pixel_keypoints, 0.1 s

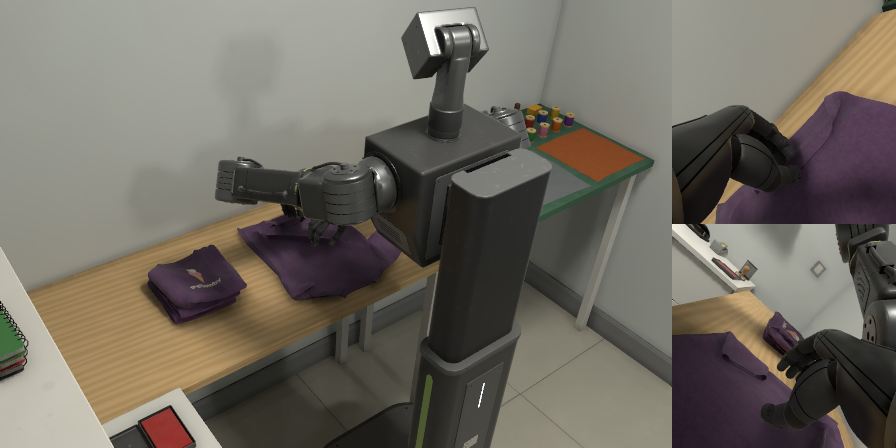R -30 46 1813, -40 85 34, -75 -10 -65, 39, tips 12 14 104, 18 65 105, 3 65 105, -10 66 102, -23 67 92. L -101 -23 1960, -11 70 70, 43 67 -60, 9, tips 13 -28 105, 18 -50 105, 3 -51 105, -10 -51 103, -23 -53 92. Base. Camera 1181, 3 -81 -59

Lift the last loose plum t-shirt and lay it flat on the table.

R508469495499532497479528494t500500500i500500500m500500500r500500500l500499500 L466439501466493500461480503t500500500i500500500m500500500r500500500l500499500 B500500500
